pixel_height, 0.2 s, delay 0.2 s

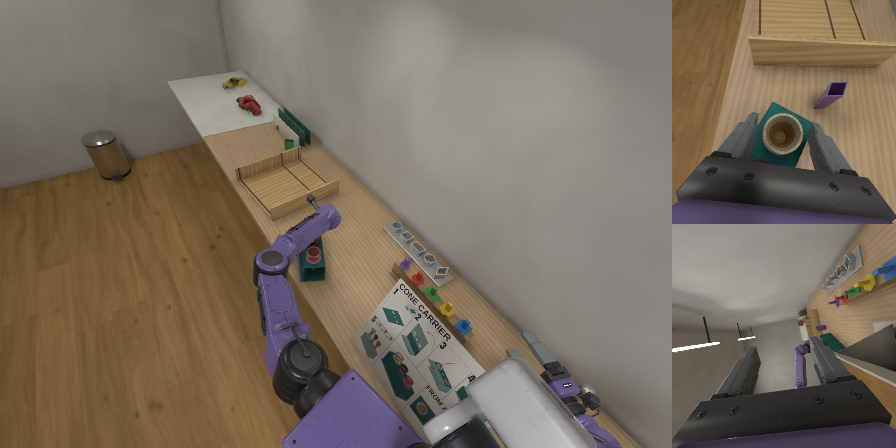R 484 690 311, -21 6 98, -1 100 -6, 70. L -39 927 914, -32 75 58, 89 2 46, 70. Base. Camera 1065, 5 71 70, 100 -7 0

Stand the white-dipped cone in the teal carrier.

R521345374500500500500 L316216217 B500500500
